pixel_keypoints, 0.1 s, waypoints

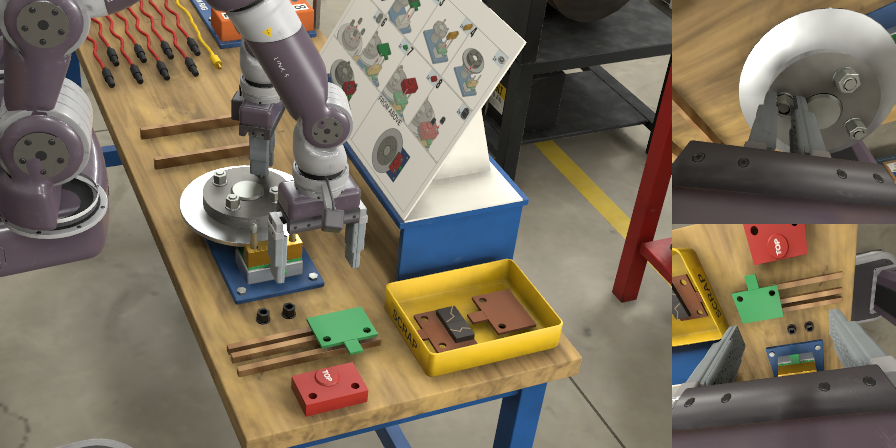R -27 50 1467, -5 80 59, -93 17 -32, 94. L -116 -96 1753, -6 80 59, -21 57 -79, 18. Base. Camera 1070, 6 -81 -59

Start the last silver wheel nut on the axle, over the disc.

R483443500 L427310500423414505427404496 B501500500
